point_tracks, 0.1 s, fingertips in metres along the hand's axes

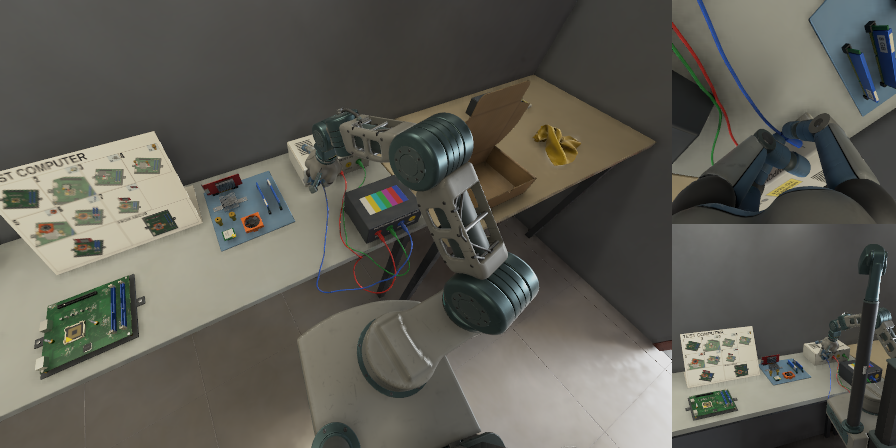R -52 -141 876, -15 29 94, -44 -88 20, 79, tips 0 28 121, 10 0 154, 0 126 136, -10 0 155. Base. Camera 730, 0 -57 -82
0: (323.4, 162.2, 0.763)
1: (325.8, 193.2, 0.866)
2: (313.0, 168.1, 0.886)
3 thumb: (0.000, 0.028, 0.121)
4 index: (0.010, 0.000, 0.154)
5 middle: (0.000, 0.126, 0.136)
6 ring: (-0.010, 0.000, 0.155)
base: (0.000, 0.000, 0.000)

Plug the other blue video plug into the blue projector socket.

0: (334.6, 164.0, 0.788)
1: (335.3, 193.5, 0.892)
2: (323.7, 168.7, 0.911)
4 index: (-0.005, 0.000, 0.145)
6 ring: (0.005, 0.000, 0.145)
